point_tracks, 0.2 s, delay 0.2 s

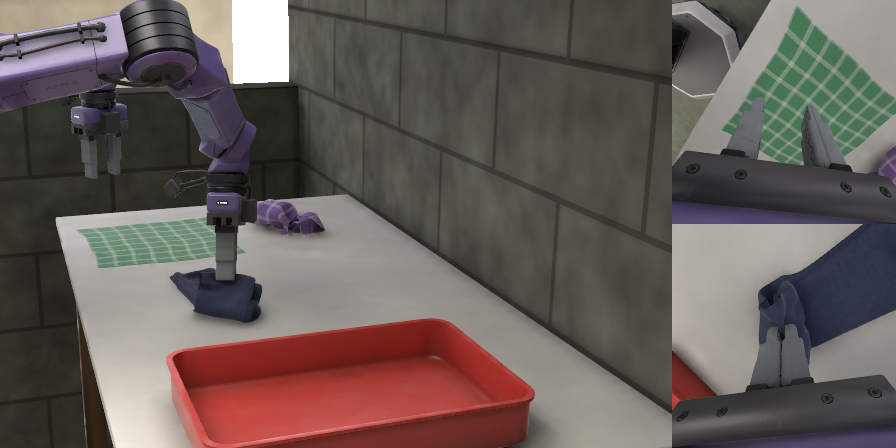R -171 75 1519, -1 100 1, 3 -1 100, 6. L -447 -104 1866, -1 96 27, 68 -19 70, 40. Base. Camera 550, 1 -96 -27
0: (226.1, 194.3, 1.518)
1: (224.0, 271.8, 1.506)
2: (226.3, 270.8, 1.531)
10: (98.0, 106.2, 1.834)
11: (114.9, 166.2, 1.888)
12: (88.1, 171.0, 1.845)
base: (0.000, 0.000, 0.000)

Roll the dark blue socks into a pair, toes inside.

0: (217.6, 206.5, 1.563)
1: (225.4, 280.9, 1.544)
2: (222.7, 281.4, 1.567)
10: (98.0, 106.3, 1.834)
11: (115.0, 166.3, 1.888)
12: (88.2, 171.1, 1.845)
